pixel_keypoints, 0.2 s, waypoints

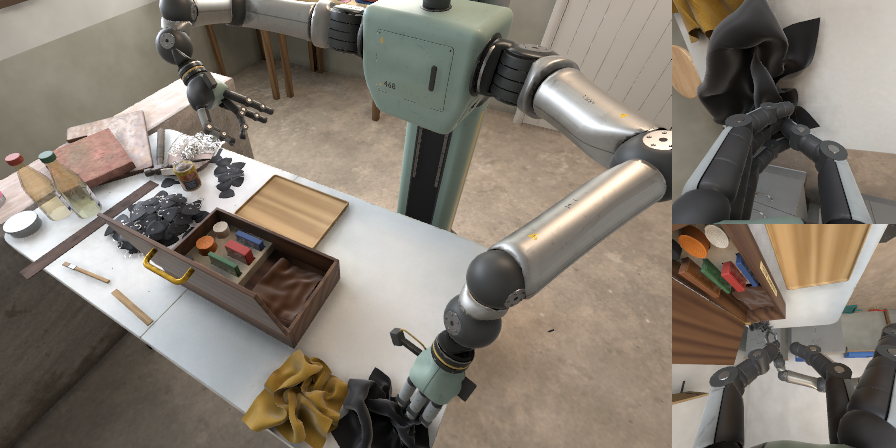R -234 -206 831, 55 83 12, 67 -52 53, 13, tips 0 -16 145, 23 103 129, 0 14 147, -23 103 129. L 143 326 633, -21 82 54, 68 -28 68, 0, tips 0 5 144, 23 1 145, 0 -7 149, -23 5 144. Base. Camera 729, -4 -67 -74

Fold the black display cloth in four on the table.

R369300500392372498406362502t500500500i500500500m500500500r500500500 L606707492t500492496i500500500m500512495r500500500
